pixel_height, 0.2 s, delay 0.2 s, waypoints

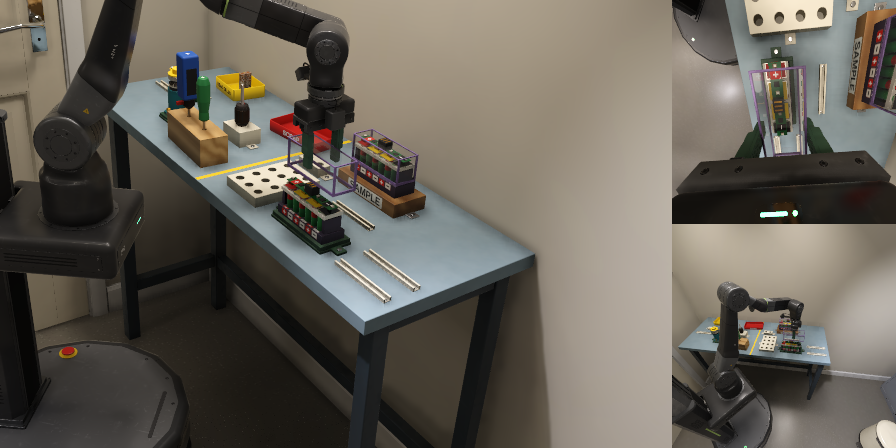R 18 683 1443, 0 100 0, 81 0 59, 54. Base. Camera 849, 3 50 87, 100 -7 0

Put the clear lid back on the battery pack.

R314159159500501501492 B500501500
